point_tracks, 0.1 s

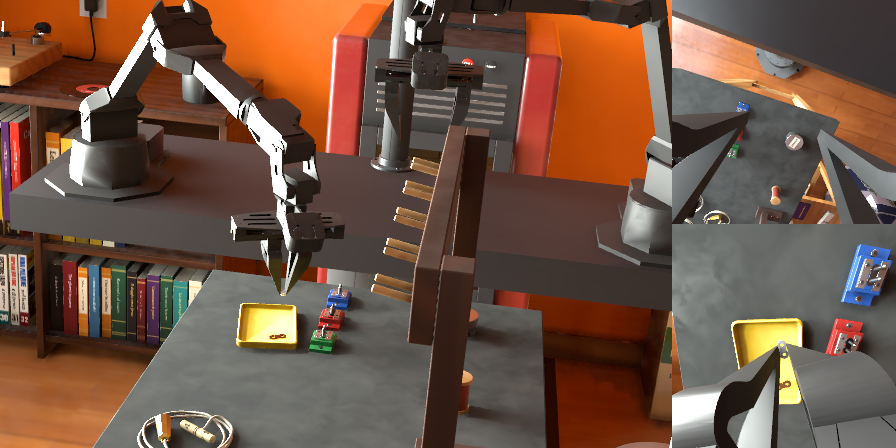R -73 87 1550, -8 92 38, 96 -2 26, 7. L 126 -129 1610, -5 91 41, 99 8 -7, 66. Camera 1489, 7 -93 -36
0: (288.2, 205.3, 1.504)
1: (272.7, 286.0, 1.546)
2: (292.1, 285.2, 1.554)
10: (430.0, 51.9, 1.560)
11: (452.9, 135.4, 1.607)
12: (393.1, 130.7, 1.612)

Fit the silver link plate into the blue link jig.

0: (309.8, 194.6, 1.523)
1: (294.8, 274.0, 1.567)
2: (311.7, 274.4, 1.571)
10: (429.9, 51.7, 1.560)
11: (452.9, 135.3, 1.607)
12: (393.1, 130.5, 1.612)
